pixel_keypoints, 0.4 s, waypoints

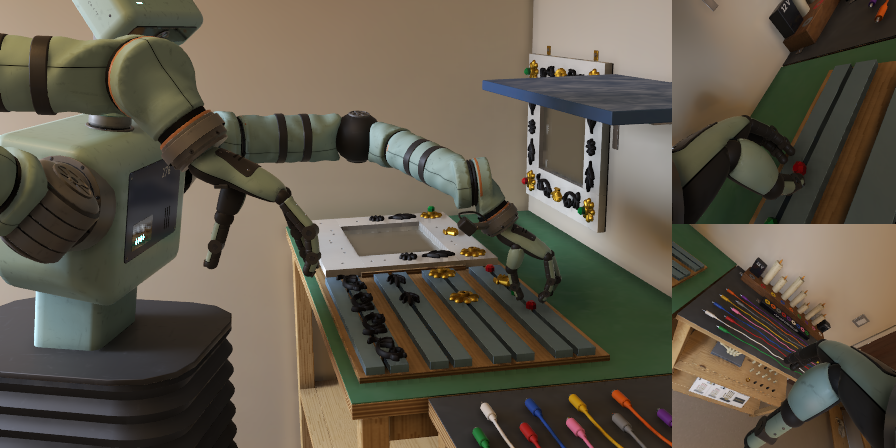R -73 35 820, 3 97 25, 98 2 -21, 81, tips 13 -10 103, 18 89 104, 3 90 105. L 311 111 1357, 3 97 24, -97 -3 25, 21, tips 12 -22 104, 20 -57 105, 6 -56 105. Base. Camera 495, -3 -97 -24

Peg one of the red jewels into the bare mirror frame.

R417369500 L694505502677612503707615502t500500500i500500500m500500500 B500500500
